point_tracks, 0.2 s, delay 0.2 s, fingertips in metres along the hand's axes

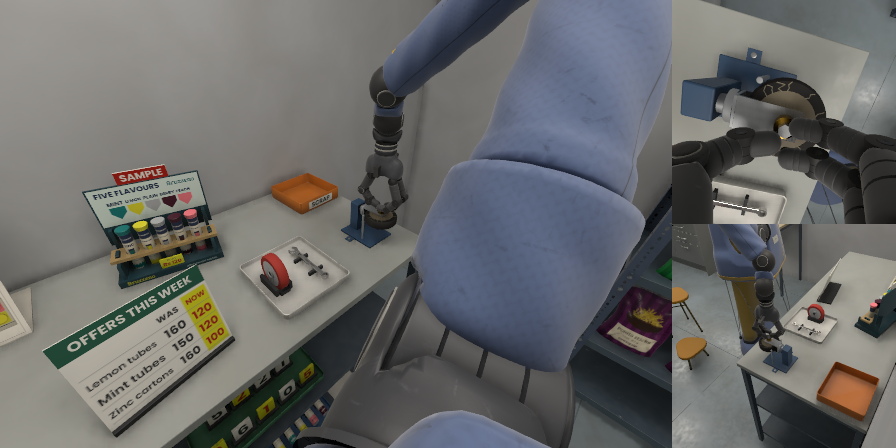R 136 -48 872, 1 83 56, 81 32 -49, 1, tips 0 -14 158, 15 14 161, -15 5 157. Base. Head -62 34. Camera 579, 0 -83 -56
0: (382.8, 170.9, 0.805)
1: (376.4, 206.4, 0.877)
2: (382.6, 208.4, 0.867)
3 thumb: (0.000, -0.014, 0.158)
4 index: (0.015, 0.014, 0.161)
5 middle: (-0.015, 0.005, 0.157)
base: (0.000, 0.000, 0.000)
head: (-1.084, 0.591)

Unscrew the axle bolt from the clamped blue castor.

0: (384.7, 171.1, 0.804)
1: (378.0, 207.9, 0.870)
2: (384.3, 207.2, 0.873)
3 thumb: (0.000, -0.009, 0.155)
4 index: (0.015, 0.007, 0.157)
head: (-1.083, 0.591)
